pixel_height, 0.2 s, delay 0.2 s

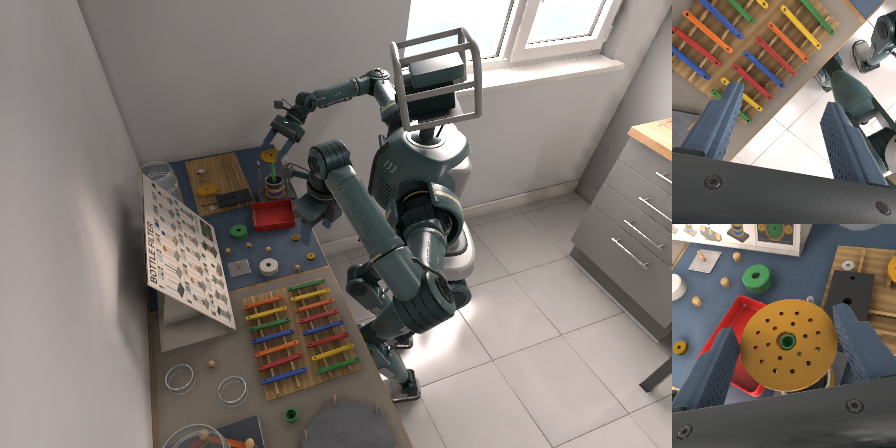R -204 785 1173, -55 56 -62, -74 0 67, 71. L -32 637 647, -13 99 11, 64 0 77, 59. Base. Camera 979, 1 69 72, 100 -2 0

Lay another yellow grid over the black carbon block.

R272162147500500500495 L316230342500500500499 B500500500
